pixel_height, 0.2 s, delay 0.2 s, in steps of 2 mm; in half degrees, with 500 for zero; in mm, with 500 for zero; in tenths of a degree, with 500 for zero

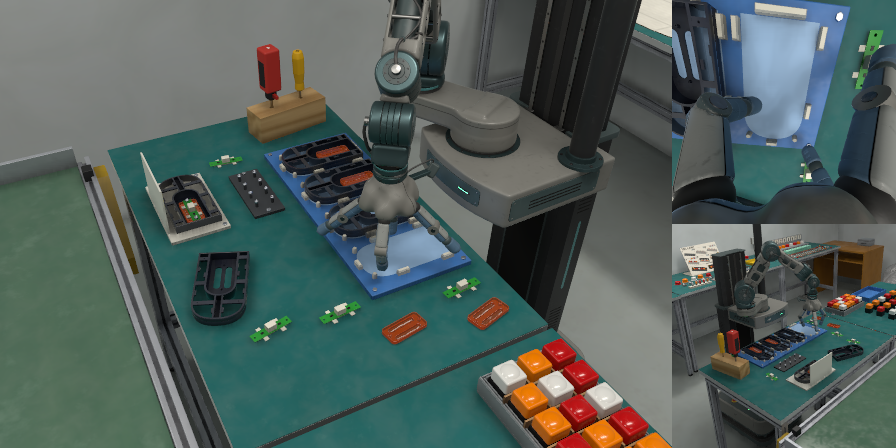R 88 813 960, 1 100 1, -22 1 -97, 83, tips 0 -51 157, 124 0 138, 0 51 157, -124 0 138. Base. Camera 1675, -1 62 78, 100 1 0

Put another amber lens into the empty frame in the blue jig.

R398280431499552501501t500500500i500500500m500501500 B500500500
